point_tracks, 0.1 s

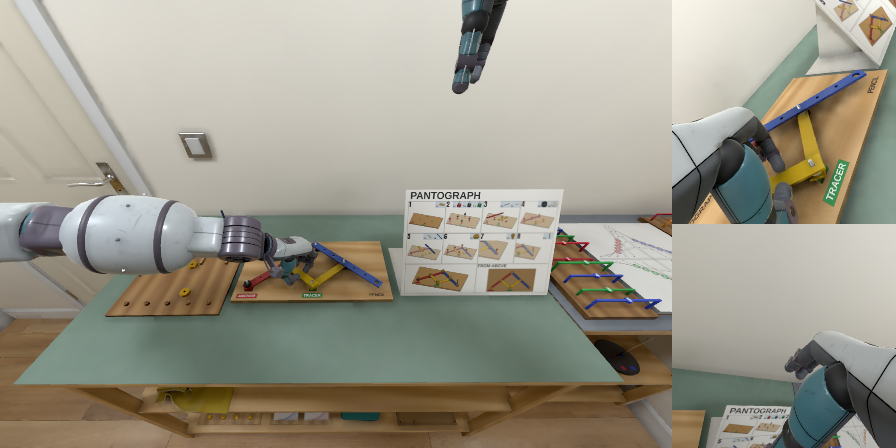R 209 -242 363, 0 78 63, 45 -56 69, 119, tips 21 -14 152, 30 130 154, 6 130 155. L -102 150 664, 4 77 64, -60 53 -60, 7, tips 24 -38 133, 27 -75 135, 9 -56 78. Base. Camera 571, 0 -77 -63
0: (497.6, -38.3, 0.287)
1: (461.1, 78.9, 0.315)
2: (465.8, 69.8, 0.411)
3: (0.021, -0.014, 0.152)
4: (0.030, 0.130, 0.154)
5: (0.006, 0.130, 0.155)
10: (294.2, 244.8, 0.588)
11: (297.3, 276.6, 0.656)
12: (303.5, 270.6, 0.672)
13: (0.024, -0.038, 0.133)
14: (0.027, -0.075, 0.135)
15: (0.009, -0.056, 0.078)
base: (0.000, 0.000, 0.000)

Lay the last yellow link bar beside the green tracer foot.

0: (497.5, -38.0, 0.287)
1: (461.2, 79.2, 0.315)
2: (465.7, 69.9, 0.411)
10: (294.2, 244.9, 0.588)
11: (297.0, 276.9, 0.655)
12: (303.8, 270.3, 0.673)
13: (0.024, -0.036, 0.133)
14: (0.027, -0.077, 0.136)
